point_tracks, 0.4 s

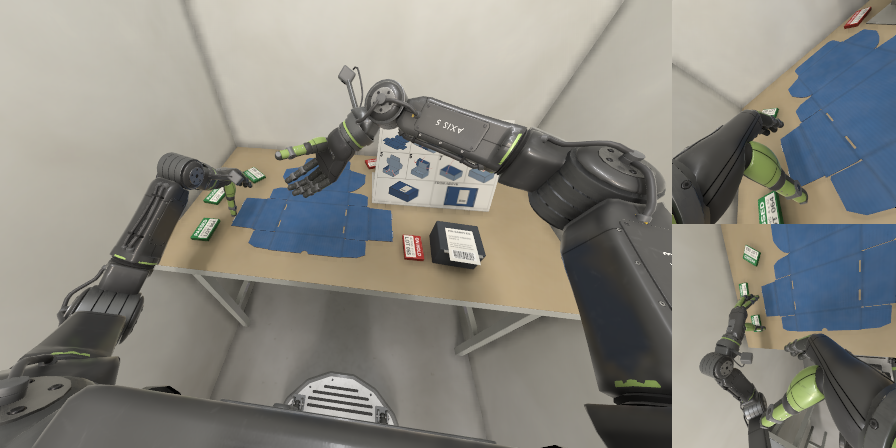R -100 -109 456, -90 41 -14, -5 22 97, 96, tips 15 -12 123, 21 106 124, 4 106 125, -13 107 122, -28 104 102. L -291 -80 688, 2 58 81, -13 81 -58, 96, tips 15 12 123, 21 -106 124, 4 -106 125, -13 -107 122, -28 -104 102. Base. Head 7 49. Camera 584, 0 -66 -75
0: (339.1, 148.0, 0.473)
1: (280.7, 154.5, 0.400)
2: (290.2, 181.0, 0.513)
3: (0.015, -0.012, 0.123)
4: (0.021, 0.106, 0.124)
5: (0.004, 0.106, 0.125)
6: (-0.013, 0.107, 0.122)
7: (-0.028, 0.104, 0.102)
10: (223.5, 166.1, 0.590)
11: (232.7, 211.7, 0.654)
12: (246.8, 183.7, 0.721)
13: (0.015, 0.012, 0.123)
14: (0.021, -0.106, 0.124)
15: (0.004, -0.106, 0.125)
16: (-0.013, -0.107, 0.122)
17: (-0.028, -0.104, 0.102)
base: (0.000, 0.000, 0.000)
head: (0.117, 0.850)

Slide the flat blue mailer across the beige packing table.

0: (360.6, 149.1, 0.534)
1: (320.3, 181.7, 0.492)
2: (328.5, 187.1, 0.607)
10: (232.2, 165.1, 0.633)
11: (238.5, 208.9, 0.690)
12: (252.1, 184.1, 0.762)
